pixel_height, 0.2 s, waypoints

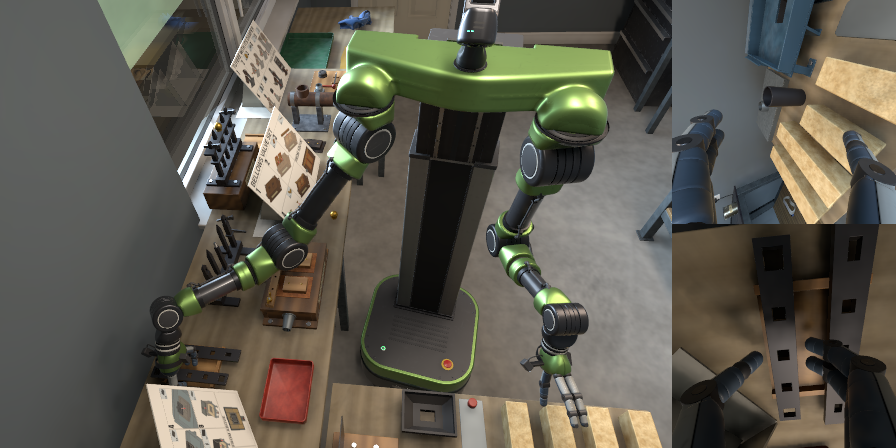R -495 1177 458, 1 100 2, 13 -2 99, 46, tips 0 -32 146, 12 31 147, -12 31 147. L 471 1120 324, 4 56 -83, -11 83 55, 126, tips 0 75 145, 12 -74 147, -12 -74 147. Base. Camera 1214, -5 77 64, 100 6 0

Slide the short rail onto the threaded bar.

R187373026500500500500t500500500i500500500m500500500 L559409094500500500500i500500500m500500500 B500500500
